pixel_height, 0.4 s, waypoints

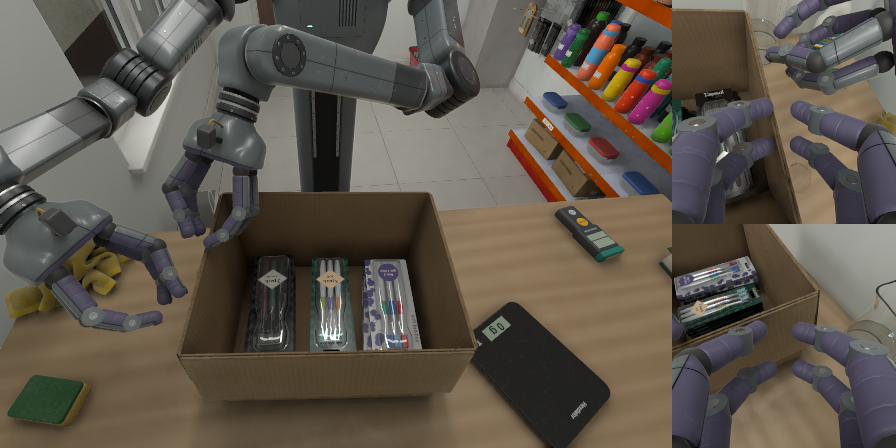R -236 423 204, 69 67 -29, -39 0 -92, 24, tips 24 -26 178, 22 18 176, -22 18 176, -22 -18 176. L -194 406 320, -30 72 -63, -95 -18 24, 16, tips 22 15 172, 22 -21 177, -22 -19 173, -22 16 177. Camera 657, 2 77 64, 100 -2 0

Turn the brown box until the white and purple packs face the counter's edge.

R145257296500500500492t498507498i500500500m500500500r500500500 L218197311500517496541t500523503i500482499m500480502r500523499
